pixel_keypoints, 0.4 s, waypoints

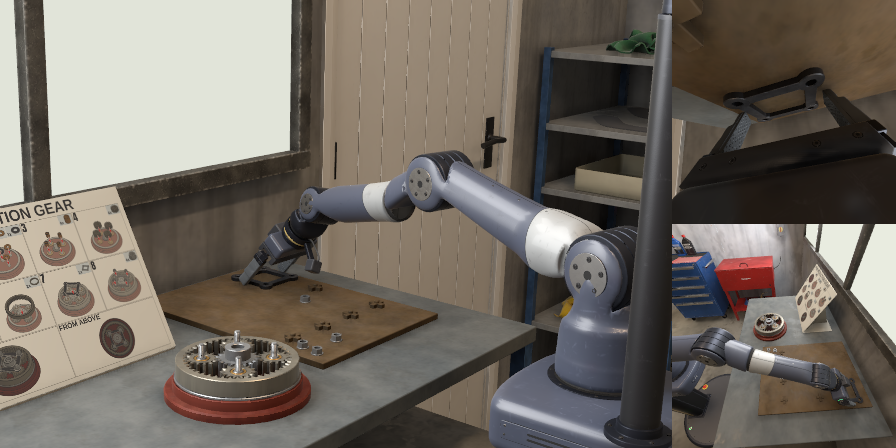R -147 100 2190, -53 61 59, -63 18 -76, 106. Base. Camera 673, 2 -97 -25

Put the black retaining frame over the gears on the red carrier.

R458519500441565491417575509 B500500500
